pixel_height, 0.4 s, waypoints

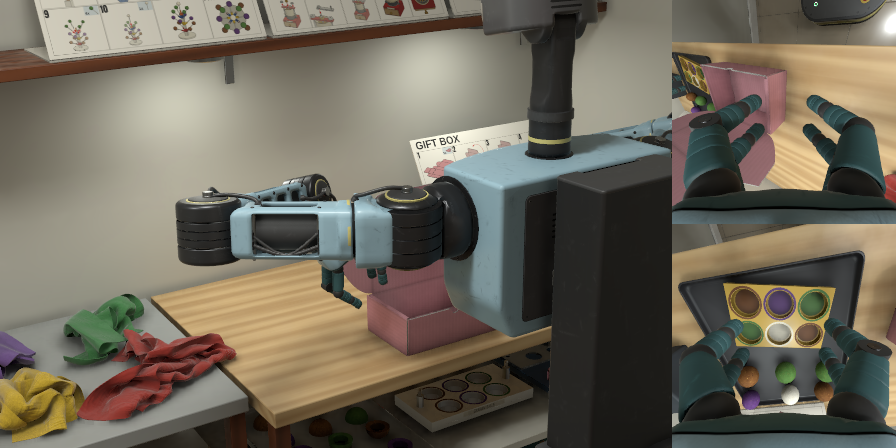R 430 738 1904, 0 100 -1, -93 -1 -36, 83, tips 18 -50 131, 19 50 131, -19 49 131, -19 -49 131. L 27 673 1622, 43 87 26, -75 50 -44, 46, tips 18 31 131, 19 -31 131, -19 -31 131, -19 30 131. Base. Camera 827, -1 32 95, 100 3 0

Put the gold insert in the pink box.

R554285023501506499501t500500500i500500500m500500500r500500500 L362286154500500500501t500500500i500500500m500499500r500500500 B500500500
